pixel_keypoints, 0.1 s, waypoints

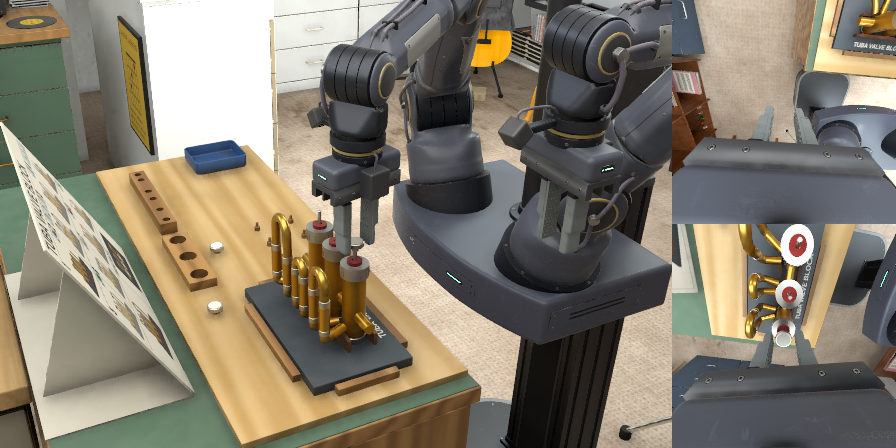R 26 19 1074, -1 88 48, 77 -30 56, 31. L 256 12 935, 0 87 48, -44 -44 79, 29. Base. Camera 1583, 1 -88 -48

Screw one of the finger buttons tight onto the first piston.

R520396499506531497530511502 L734370500706500500733528500
